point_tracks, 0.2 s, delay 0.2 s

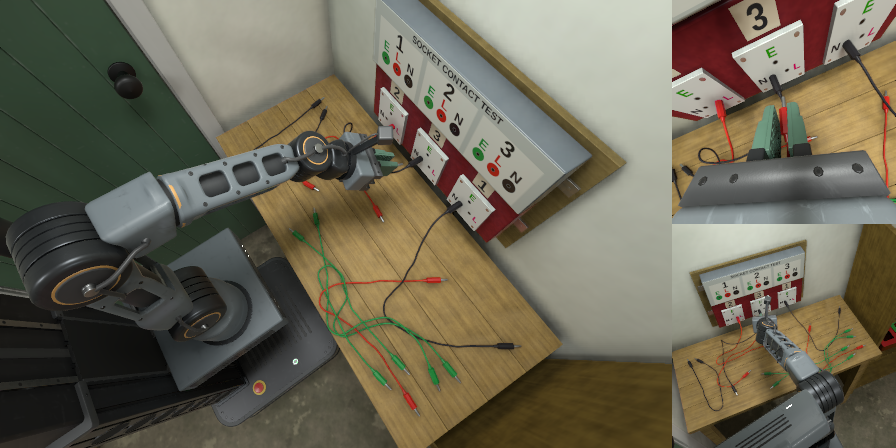R 100 -120 662, 81 -5 58, 29 90 -33, 12. Base. Camera 1541, -7 -36 -93
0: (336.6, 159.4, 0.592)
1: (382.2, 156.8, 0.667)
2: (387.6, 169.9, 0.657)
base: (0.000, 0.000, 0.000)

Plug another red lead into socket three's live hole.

0: (363.1, 182.0, 0.609)
1: (402.4, 167.7, 0.682)
2: (408.1, 175.1, 0.675)
